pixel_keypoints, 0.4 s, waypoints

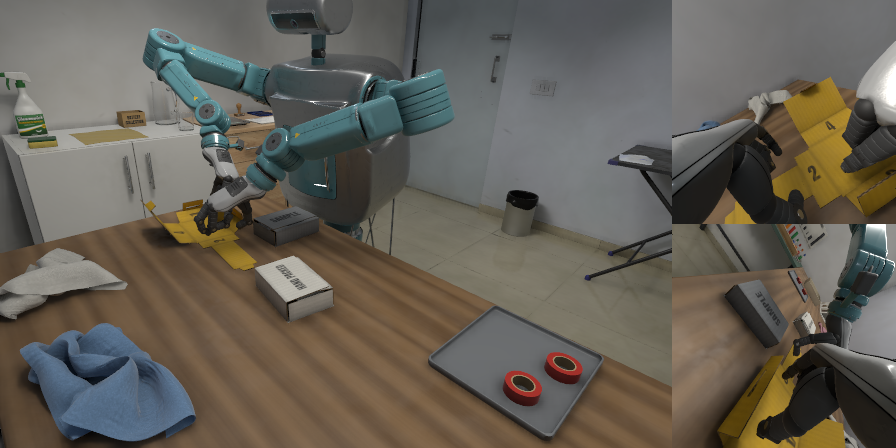R -276 -40 959, -26 94 22, 60 33 -73, 44, tips 15 8 126, 15 90 128, 7 44 72. L -240 15 862, -24 77 59, 79 -19 58, 36, tips 15 -12 112, 16 -82 113, 6 -43 74. Base. Camera 408, 3 -91 -40

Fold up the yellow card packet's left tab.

R395413509379478512391493504t500490499i500507497m500500501 L393441501401506503374515499t500501500i500500501m500500499 B500500500
